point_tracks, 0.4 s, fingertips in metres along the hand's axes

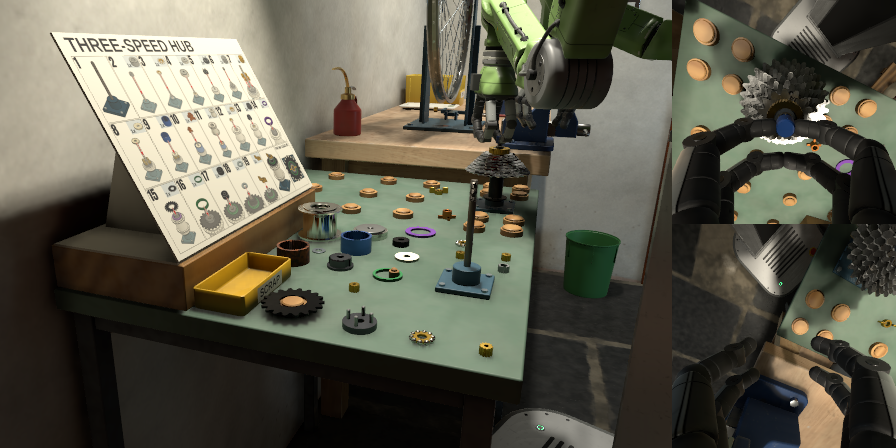R 462 -227 1242, -1 95 30, -99 3 -12, 56, tips 19 -36 147, 18 36 147, -18 36 146, -18 -36 146. L 308 -160 1115, -1 95 30, 4 30 -95, 12, tips 18 15 131, 18 -13 131, -18 -6 130, -18 6 130. Base. Camera 1111, 1 -95 -30
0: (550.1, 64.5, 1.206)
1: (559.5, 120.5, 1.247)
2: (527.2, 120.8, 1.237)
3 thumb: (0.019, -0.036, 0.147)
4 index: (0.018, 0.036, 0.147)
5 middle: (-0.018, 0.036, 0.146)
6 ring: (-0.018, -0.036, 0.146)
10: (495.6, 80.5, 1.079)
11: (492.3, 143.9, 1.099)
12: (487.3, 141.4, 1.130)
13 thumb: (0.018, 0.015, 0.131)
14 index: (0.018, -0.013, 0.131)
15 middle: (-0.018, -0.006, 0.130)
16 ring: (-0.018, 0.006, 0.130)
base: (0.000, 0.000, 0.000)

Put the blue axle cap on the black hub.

0: (550.1, 64.5, 1.206)
1: (559.4, 120.5, 1.246)
2: (527.2, 120.8, 1.237)
5 middle: (-0.018, 0.036, 0.147)
6 ring: (-0.018, -0.037, 0.146)
10: (495.4, 82.4, 1.080)
11: (491.2, 145.2, 1.106)
12: (488.1, 143.5, 1.125)
13 thumb: (0.018, 0.010, 0.128)
14 index: (0.018, -0.004, 0.126)
15 middle: (-0.018, 0.001, 0.126)
16 ring: (-0.018, -0.001, 0.126)
